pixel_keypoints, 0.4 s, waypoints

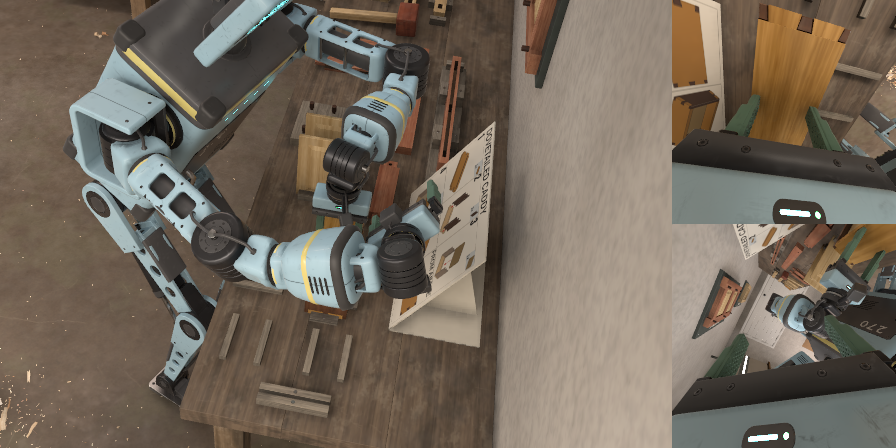R 118 -32 1417, 9 -47 88, -78 51 36, 106. L 5 26 1706, -7 70 71, -98 -18 7, 64. Base. Camera 1391, 7 -69 -72

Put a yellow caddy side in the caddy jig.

R567523500 L506434490472491492531506490 B500500500
